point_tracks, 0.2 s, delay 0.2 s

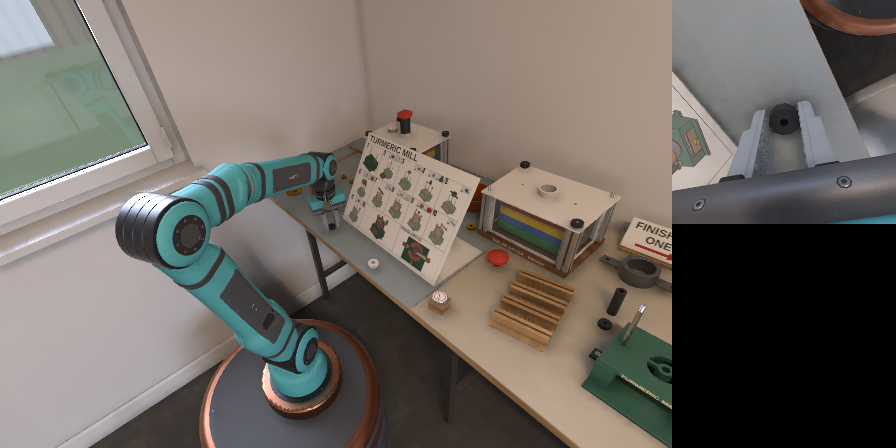R -14 5 1223, 15 78 60, -93 31 -17, 26. Base. Camera 754, -15 -78 -60
0: (324.7, 194.4, 1.151)
1: (337.2, 222.2, 1.227)
2: (324.3, 226.6, 1.219)
base: (0.000, 0.000, 0.000)

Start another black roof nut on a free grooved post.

0: (324.3, 192.7, 1.148)
1: (335.7, 221.1, 1.223)
2: (325.0, 224.7, 1.217)
